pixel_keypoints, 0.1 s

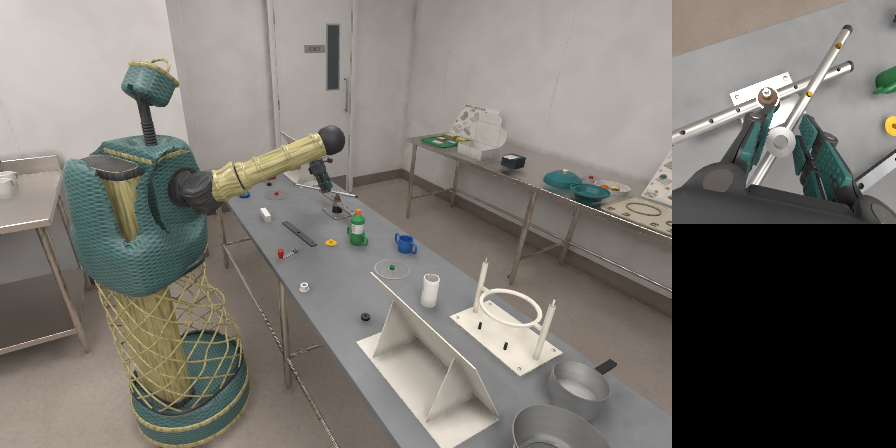R -49 -195 2063, 37 85 36, -19 46 -87, 35. Base. Camera 930, 1 -89 -46

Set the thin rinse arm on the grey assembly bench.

R473422500483451496481455503 B500500500
